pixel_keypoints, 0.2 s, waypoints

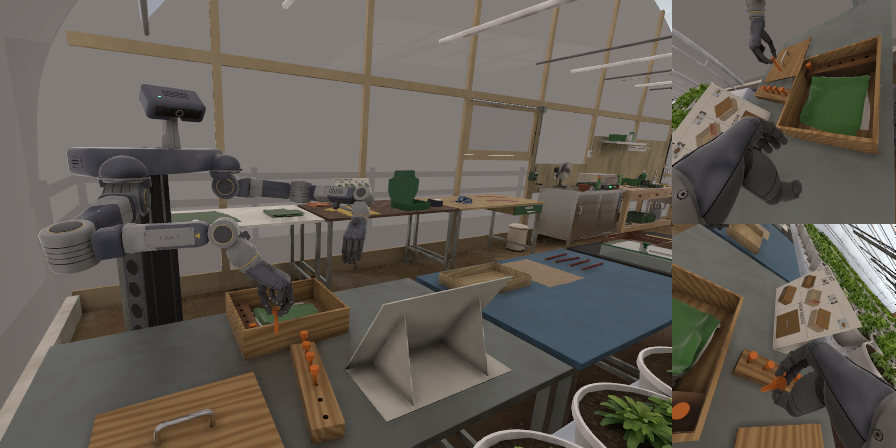R -153 217 845, -2 98 22, 99 0 10, 13, tips 15 32 124, 24 62 125, 5 58 126, -10 41 57, -22 42 51. L 49 120 1211, -4 97 23, 30 -21 93, 58, tips 15 -10 124, 21 -83 125, 4 -84 125, -13 -84 122, -28 -85 109. Base. Camera 589, 3 -97 -23

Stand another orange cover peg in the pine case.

R428551545426615544434615544t501513496i499493498m500494497r500502499l501499500 L514500500515542504510554496t500500500i500500500m500500500r500500501l500500500
